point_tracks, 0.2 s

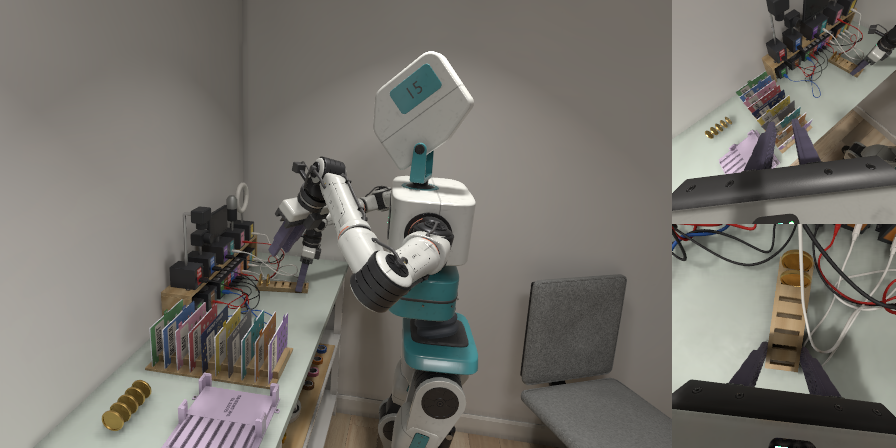R -138 231 1788, -26 92 28, 2 -29 96, 59. L -137 59 1154, -47 65 60, 67 -18 72, 30. Base. Camera 767, 5 -96 -29
0: (306.4, 255.1, 1.754)
1: (297.8, 287.9, 1.750)
2: (299.7, 279.3, 1.826)
10: (300.1, 214.9, 1.083)
11: (286.8, 244.9, 1.173)
12: (271.6, 249.3, 1.136)
base: (0.000, 0.000, 0.000)

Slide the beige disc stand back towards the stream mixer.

0: (304.8, 256.0, 1.744)
1: (295.7, 288.3, 1.746)
2: (298.7, 280.5, 1.814)
